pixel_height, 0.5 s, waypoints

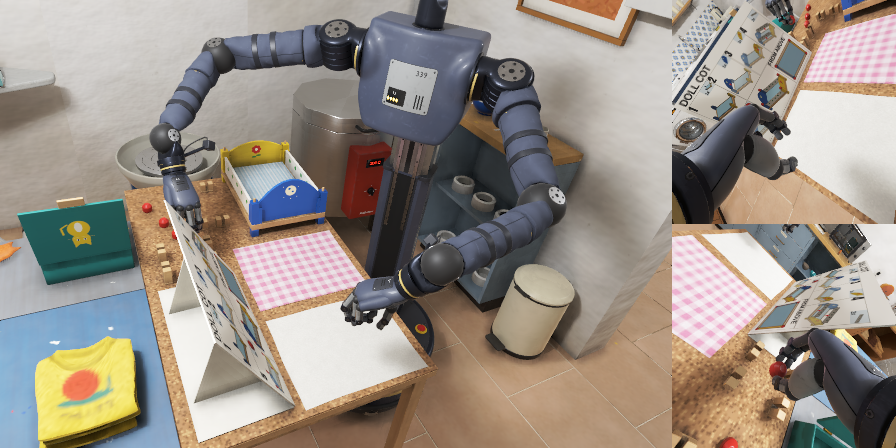R -289 736 961, -1 100 0, 53 1 -85, 20, tips 15 29 124, 24 65 125, 6 63 125, -10 43 56, -22 42 51. L 143 706 656, 0 100 0, 97 0 -24, 36, tips 15 -21 124, 23 -72 126, 6 -72 125, -10 -40 66, -22 -39 60. Base. Camera 859, 6 58 81, 99 -11 0

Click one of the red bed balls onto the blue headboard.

R227200160500500499486t501507498i499495499m501498499r500500499l500500500 L367319153500500500501t500501500i500500500r500500499l501500499 B500500500
